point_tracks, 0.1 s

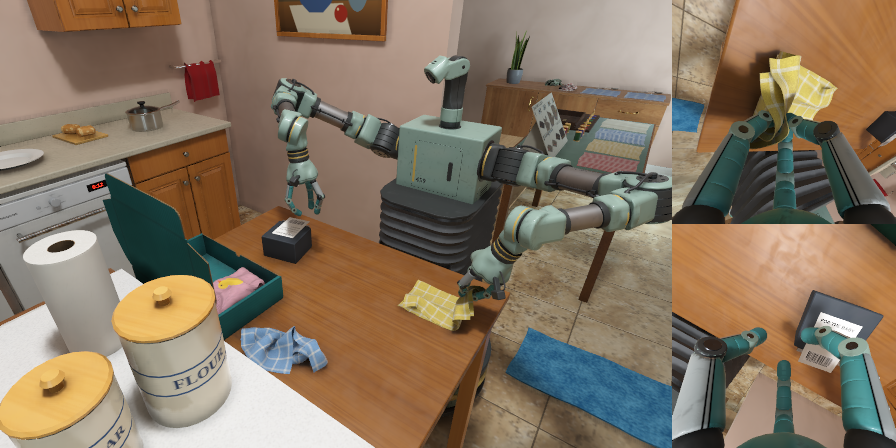R -82 -46 1176, 15 91 39, -78 -13 61, 45, tips 0 -31 147, 26 15 147, -26 15 147. L 316 165 959, -31 67 68, -89 3 -45, 0, tips 0 6 147, 8 -5 149, -6 -1 147. Base. Camera 710, -1 -87 -50
0: (300.2, 169.1, 1.129)
1: (315.9, 208.8, 1.156)
2: (299.9, 206.4, 1.196)
3: (0.000, -0.031, 0.147)
4: (0.026, 0.015, 0.147)
5: (-0.026, 0.015, 0.147)
10: (493.5, 261.1, 0.878)
11: (461.6, 291.2, 0.954)
12: (467.7, 290.2, 0.963)
13: (0.000, 0.006, 0.147)
14: (0.008, -0.005, 0.149)
15: (-0.006, -0.001, 0.147)
base: (0.000, 0.000, 0.000)

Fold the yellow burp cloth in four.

0: (300.1, 169.1, 1.129)
1: (315.9, 208.7, 1.156)
2: (299.9, 206.4, 1.196)
4: (0.027, 0.015, 0.147)
10: (478.3, 252.3, 0.893)
11: (447.5, 290.1, 0.952)
12: (469.6, 285.6, 0.979)
13: (0.000, -0.025, 0.124)
14: (-0.033, 0.018, 0.109)
15: (0.031, 0.018, 0.111)
